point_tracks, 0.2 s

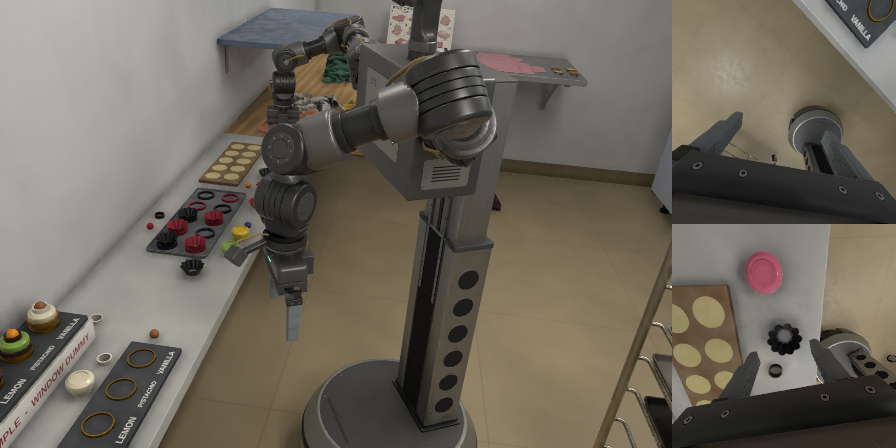R -188 -292 2061, -6 88 47, 100 3 8, 70. L -88 147 985, -6 88 47, -31 -46 83, 110. Base. Camera 1644, 6 -88 -47
0: (282.3, 106.9, 2.004)
1: (268.9, 139.6, 2.057)
2: (294.5, 140.6, 2.064)
10: (283.8, 249.0, 0.928)
11: (273.9, 288.7, 1.038)
12: (292.5, 334.3, 0.931)
base: (0.000, 0.000, 0.000)

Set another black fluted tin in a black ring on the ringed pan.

0: (282.4, 107.8, 2.006)
1: (269.0, 140.5, 2.059)
2: (294.6, 141.4, 2.066)
10: (283.7, 248.8, 0.928)
11: (273.8, 288.5, 1.039)
12: (292.4, 334.1, 0.931)
